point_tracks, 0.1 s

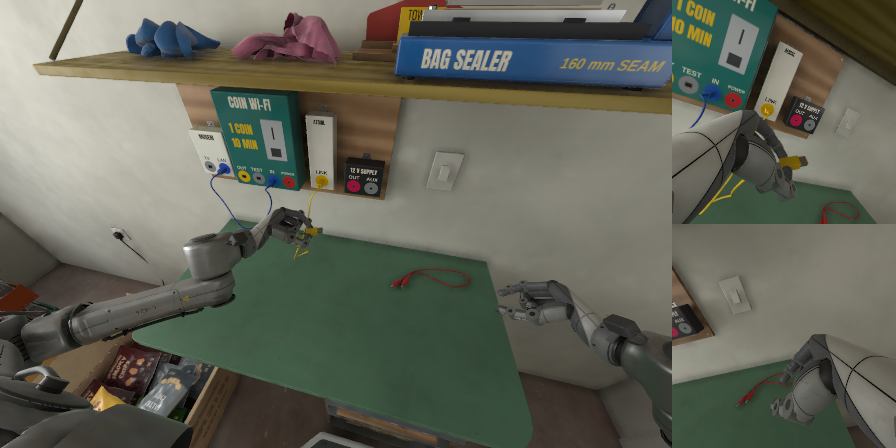R 358 163 504, -63 23 75, 54 -57 62, 15, tips 15 29 134, 16 73 135, 7 47 80, -11 43 71. L -63 22 599, 89 28 36, -2 82 -57, 3, tips 17 -36 122, 19 -63 123, 7 -48 68, -11 -47 60. Base. Head 13 42. Camera 671, 0 -74 -67
0: (583.6, 300.8, 0.415)
1: (503.1, 306.2, 0.493)
2: (504.7, 293.6, 0.515)
3: (0.015, 0.029, 0.134)
4: (0.016, 0.073, 0.135)
5: (0.007, 0.047, 0.080)
6: (-0.011, 0.043, 0.071)
10: (262.5, 218.0, 0.556)
11: (309.8, 235.4, 0.593)
12: (310.5, 227.8, 0.606)
13: (0.017, -0.036, 0.122)
14: (0.019, -0.063, 0.123)
15: (0.007, -0.048, 0.068)
16: (-0.011, -0.047, 0.060)
base: (0.000, 0.000, 0.000)
head: (0.227, 0.734)

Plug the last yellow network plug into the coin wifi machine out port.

0: (583.5, 300.7, 0.415)
1: (503.1, 306.1, 0.493)
2: (504.7, 293.7, 0.515)
4: (0.016, 0.072, 0.135)
6: (-0.011, 0.044, 0.071)
10: (240.2, 208.3, 0.556)
11: (289.5, 222.4, 0.602)
12: (289.5, 216.3, 0.614)
13: (0.020, -0.057, 0.113)
14: (0.023, -0.044, 0.112)
head: (0.226, 0.734)
